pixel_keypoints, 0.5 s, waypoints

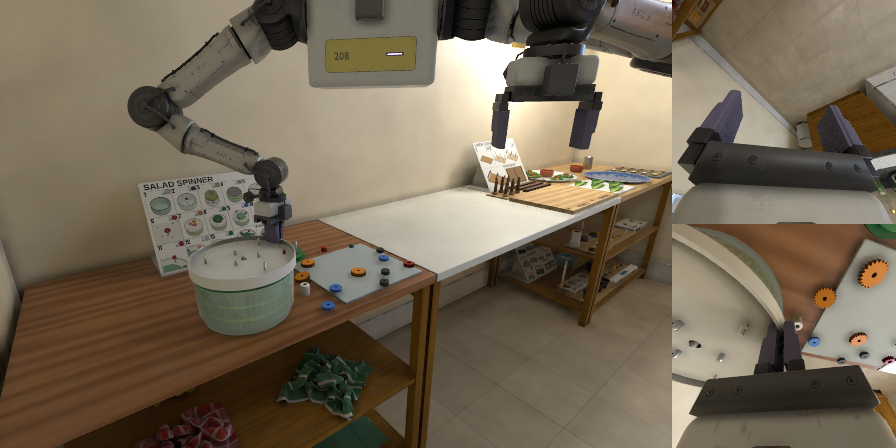R -164 35 958, -1 95 30, 47 -26 84, 6. L 284 -119 503, 1 95 32, 98 4 -17, 94. Base. Camera 498, -1 -95 -32

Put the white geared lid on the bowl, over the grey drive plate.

R437462506436528508440525501 L716231500 B500500500
